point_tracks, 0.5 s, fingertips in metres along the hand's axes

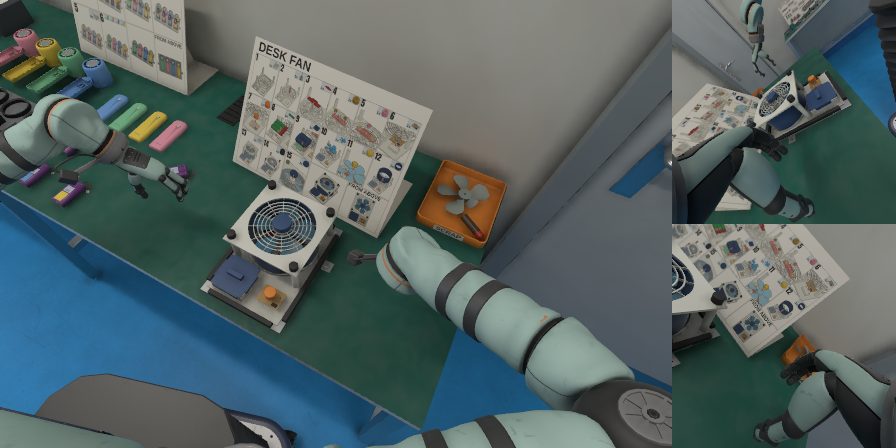R 118 66 711, -4 54 84, 38 -77 52, 60, tips 12 3 105, 18 76 105, 3 76 105. L -353 -59 767, -4 54 84, -100 -4 -2, 60, tips 13 -3 105, 17 -75 105, 3 -75 105. Base. Camera 738, 4 -54 -84
0: (411.6, 223.5, 0.610)
1: (391.4, 275.8, 0.690)
2: (404.1, 241.1, 0.732)
3 thumb: (0.012, 0.003, 0.105)
4 index: (0.018, 0.076, 0.105)
5 middle: (0.003, 0.076, 0.105)
10: (138.0, 152.6, 0.666)
11: (141.4, 193.1, 0.766)
12: (181.1, 194.8, 0.768)
13 thumb: (0.013, -0.003, 0.105)
14 index: (0.017, -0.075, 0.105)
15 middle: (0.003, -0.075, 0.105)
base: (0.000, 0.000, 0.000)

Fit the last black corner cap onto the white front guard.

done
